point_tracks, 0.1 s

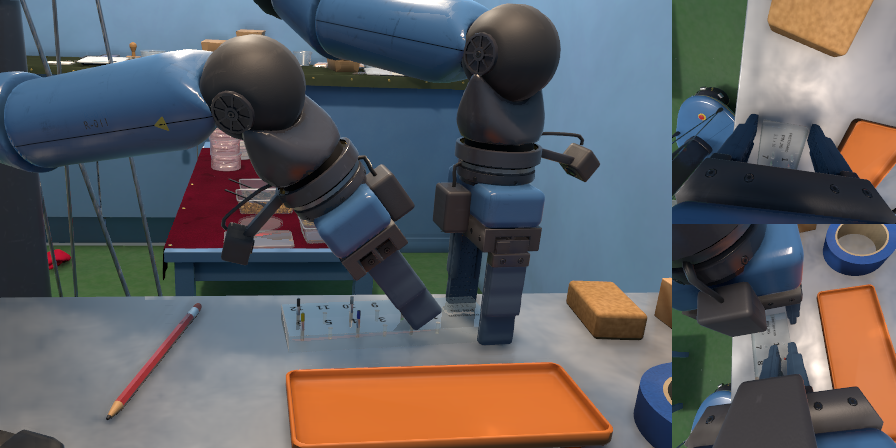R 68 67 559, 57 74 37, 18 32 -93, 13. L 127 76 596, -5 95 32, 18 33 -93, 70. Camera 276, 4 -95 -32
0: (334.0, 195.4, 0.515)
1: (409.6, 294.0, 0.574)
2: (421.0, 311.0, 0.544)
10: (493.2, 178.7, 0.557)
11: (497.1, 331.7, 0.554)
12: (459.2, 287.0, 0.638)

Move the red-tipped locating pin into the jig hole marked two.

0: (334.2, 185.0, 0.512)
1: (410.1, 285.1, 0.571)
2: (421.7, 301.7, 0.541)
10: (495.7, 162.0, 0.552)
11: (499.9, 316.3, 0.549)
12: (461.2, 273.5, 0.632)
